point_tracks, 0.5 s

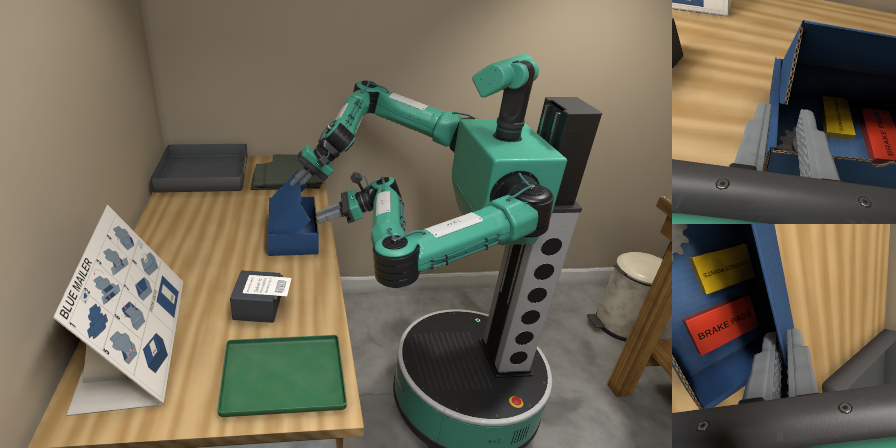R -129 -129 1580, -68 65 35, -73 -55 -40, 7. L -43 -22 1476, -93 33 15, -5 -51 86, 22. Base. Camera 880, 2 -85 -52
0: (319.7, 156.7, 1.538)
1: (298.0, 185.3, 1.585)
2: (291.6, 180.4, 1.574)
10: (358.1, 201.9, 1.458)
11: (320.4, 212.0, 1.494)
12: (320.7, 219.1, 1.458)
base: (0.000, 0.000, 0.000)

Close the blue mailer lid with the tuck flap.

0: (339.2, 184.1, 1.593)
1: (306.3, 199.9, 1.615)
2: (303.3, 193.5, 1.602)
10: (369.0, 217.9, 1.361)
11: (330.3, 228.5, 1.412)
12: (326.0, 228.0, 1.367)
base: (0.000, 0.000, 0.001)
